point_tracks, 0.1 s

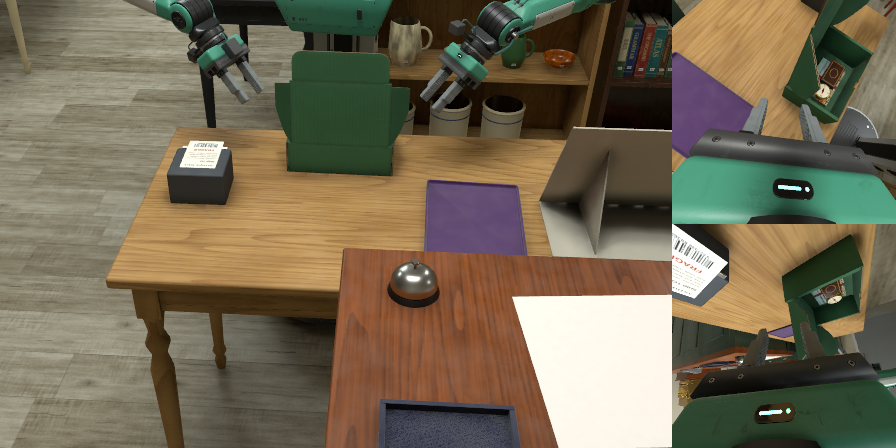R -186 -287 1729, 59 79 15, 50 -50 70, 47. L 207 -265 1702, -64 73 23, -35 -55 76, 47. Base. Camera 954, 0 -81 -58
0: (215.9, 45.8, 1.711)
1: (240.4, 97.4, 1.705)
2: (258.3, 85.5, 1.752)
10: (469.7, 55.8, 1.674)
11: (424.8, 92.8, 1.728)
12: (438.8, 106.4, 1.677)
base: (0.000, 0.000, 0.000)

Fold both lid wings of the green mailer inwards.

0: (213.0, 53.7, 1.691)
1: (245.5, 102.0, 1.691)
2: (258.2, 89.7, 1.739)
10: (470.6, 63.9, 1.656)
11: (423.7, 96.9, 1.715)
12: (432.6, 110.5, 1.665)
